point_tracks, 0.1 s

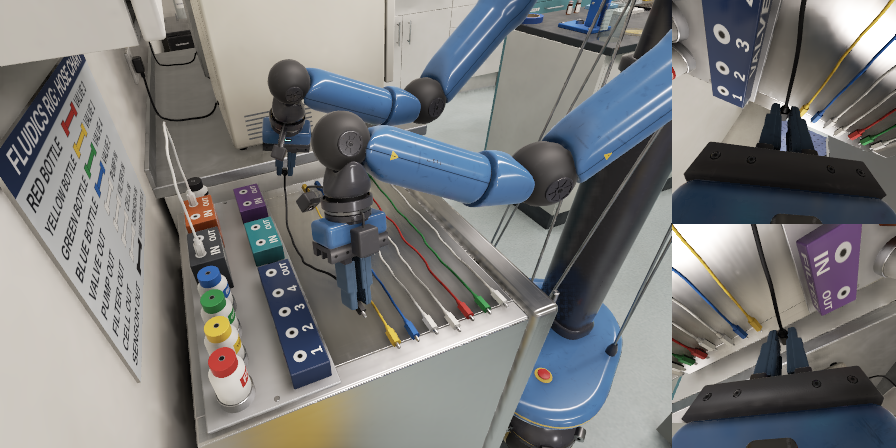R -114 -126 885, -14 57 81, -99 -1 -16, 13. L 29 105 576, 10 94 32, 84 -25 47, 13. Base. Camera 517, -7 -79 -62
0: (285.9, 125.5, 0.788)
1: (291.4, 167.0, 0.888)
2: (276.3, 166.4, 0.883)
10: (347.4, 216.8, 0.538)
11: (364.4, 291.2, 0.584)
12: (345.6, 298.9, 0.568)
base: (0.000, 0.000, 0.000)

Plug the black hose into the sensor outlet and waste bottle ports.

0: (280.1, 108.7, 0.784)
1: (281.8, 156.6, 0.874)
2: (272.5, 155.3, 0.872)
10: (342.0, 196.8, 0.526)
11: (348.2, 272.9, 0.579)
12: (337.3, 277.5, 0.567)
